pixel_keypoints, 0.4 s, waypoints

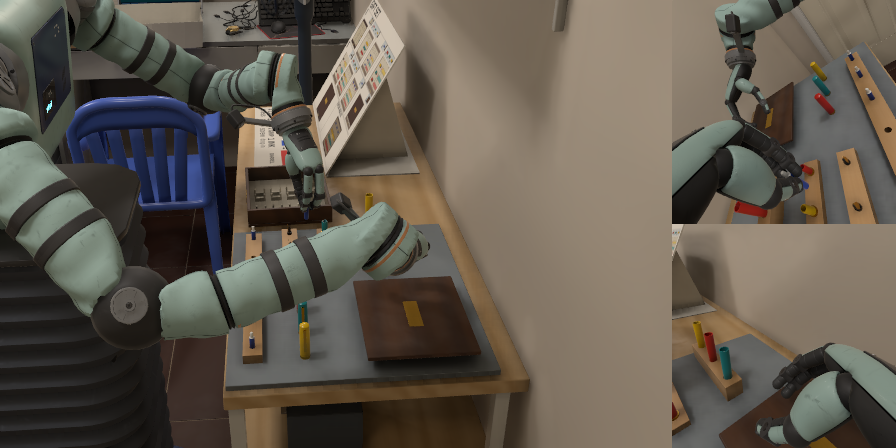R 74 55 1088, -32 40 86, 87 -25 43, 31, tips 13 18 105, 20 61 105, 5 61 106. L -48 -33 1197, 0 88 47, -57 -38 72, 0, tips 13 -34 104, 20 -45 105, 6 -46 104. Base. Camera 661, 0 -88 -48

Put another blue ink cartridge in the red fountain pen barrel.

R586506500535564498566549500t500500500i500502500m500499500 L520337501515441503523448503t500495498i499502499m500503499 B501501500
